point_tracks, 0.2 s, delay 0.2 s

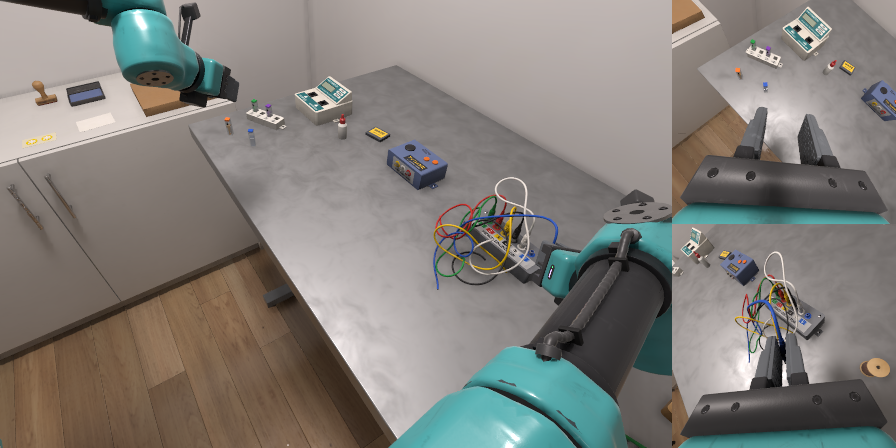R 312 47 544, 3 -23 97, 98 17 1, 9. L -221 -260 726, 25 -7 96, 95 23 -23, 40. Camera 567, 0 -70 -72
0: (607.4, 289.0, 0.427)
1: (541.7, 253.7, 0.544)
2: (561.6, 257.2, 0.544)
10: (179.1, 67.1, 0.610)
11: (233.8, 89.9, 0.719)
12: (206.3, 85.3, 0.733)

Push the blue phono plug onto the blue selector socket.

0: (598.8, 299.3, 0.478)
1: (561.8, 249.9, 0.584)
2: (575.6, 252.6, 0.581)
10: (179.0, 67.0, 0.610)
11: (233.7, 89.8, 0.718)
12: (206.2, 85.2, 0.732)
